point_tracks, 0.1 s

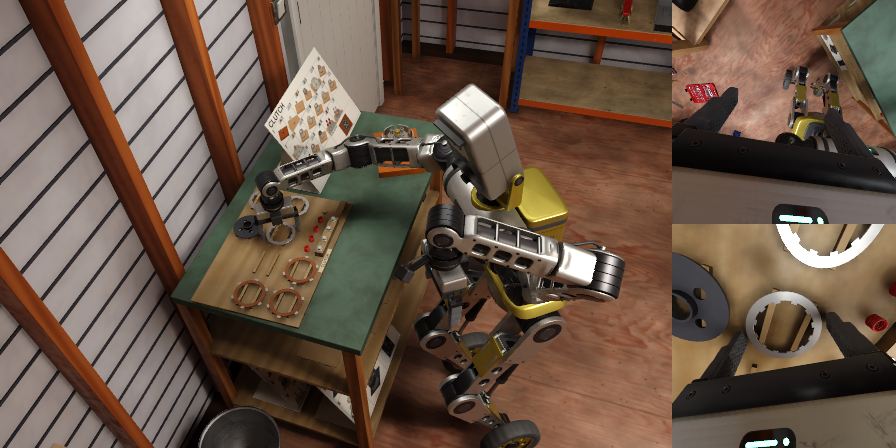R -172 23 2011, 11 66 75, 97 -23 6, 101. L 206 141 1268, 10 66 75, -26 -71 66, 110. Base. Camera 1527, -10 -66 -75
0: (272.3, 204.0, 1.922)
1: (260.2, 234.9, 2.008)
2: (298.5, 225.9, 2.015)
10: (442.4, 257.2, 1.179)
11: (429.0, 270.2, 1.311)
12: (453.6, 322.3, 1.226)
base: (0.000, 0.000, 0.000)

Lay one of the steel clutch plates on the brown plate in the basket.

0: (272.3, 204.0, 1.922)
1: (260.6, 234.6, 2.008)
2: (298.0, 226.2, 2.014)
10: (442.4, 257.1, 1.179)
11: (429.0, 270.1, 1.311)
12: (453.6, 322.2, 1.226)
